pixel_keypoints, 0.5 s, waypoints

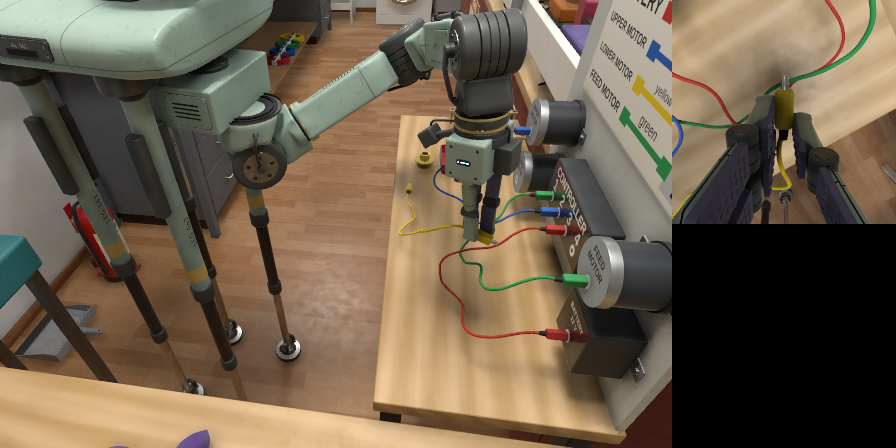R 199 2 611, 14 81 57, -66 50 -56, 12. Base. Camera 598, -4 -76 -65

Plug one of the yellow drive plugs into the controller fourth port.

R688414548681510545681523552 B500500500
